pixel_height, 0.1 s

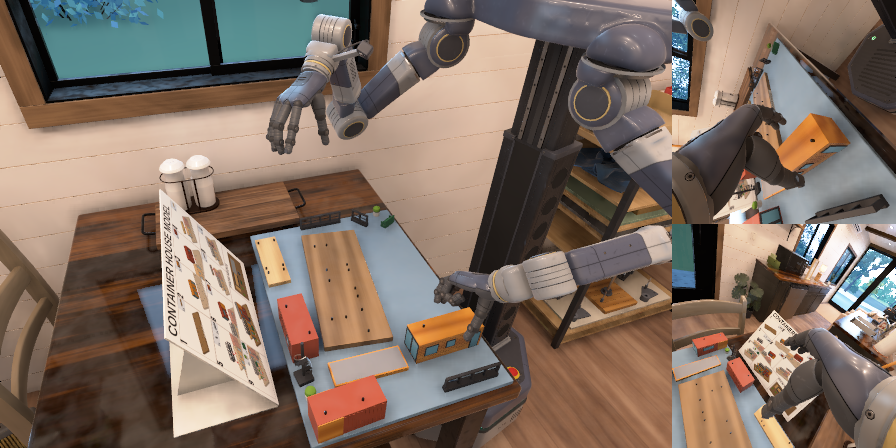R -54 399 788, 5 94 -33, -62 -23 -75, 96, tips 15 -12 123, 21 106 124, 4 106 125, -13 107 122, -28 104 102. L 250 691 603, -37 92 -13, 33 0 -94, 86, tips 15 4 124, 24 -97 125, 6 -97 125, -10 -40 66, -22 -39 59. Base. Camera 787, 1 61 80, 100 -1 0

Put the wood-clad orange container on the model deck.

R306142388500500500500 L451318086500500500483t500489500i500510500m500510500r500500500l500500500 B500500500
